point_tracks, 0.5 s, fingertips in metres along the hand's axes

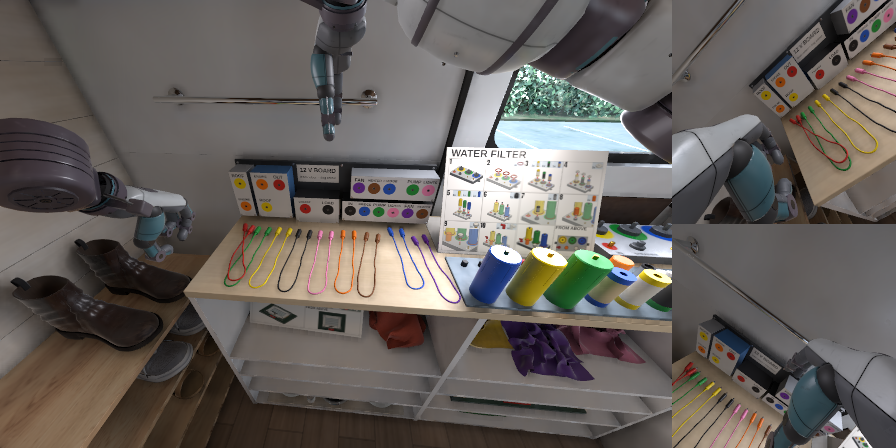R -13 -208 461, 0 81 58, 0 -58 81, 119, tips 21 -14 152, 30 130 154, 6 130 155. L -352 48 488, -15 80 58, -6 58 -81, 13, tips 25 -34 133, 26 -82 135, 9 -54 93. Base. Head 0 35. Camera 454, 0 -81 -58
0: (327.7, 48.0, 0.391)
1: (328.1, 130.2, 0.404)
2: (329.5, 115.6, 0.517)
3 thumb: (0.021, -0.014, 0.152)
4 index: (0.030, 0.130, 0.154)
5 middle: (0.006, 0.130, 0.155)
10: (156.4, 197.3, 0.418)
11: (168.4, 250.3, 0.474)
12: (178.3, 240.1, 0.501)
13 thumb: (0.025, -0.034, 0.133)
14 index: (0.026, -0.082, 0.135)
15 middle: (0.009, -0.054, 0.093)
base: (0.000, 0.000, 0.000)
head: (-0.002, 0.619)

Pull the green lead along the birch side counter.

0: (327.8, 48.2, 0.392)
1: (328.1, 130.3, 0.405)
2: (329.5, 115.7, 0.518)
10: (201.4, 221.6, 0.464)
11: (206.1, 266.8, 0.521)
12: (213.5, 256.6, 0.548)
13 thumb: (0.024, -0.034, 0.133)
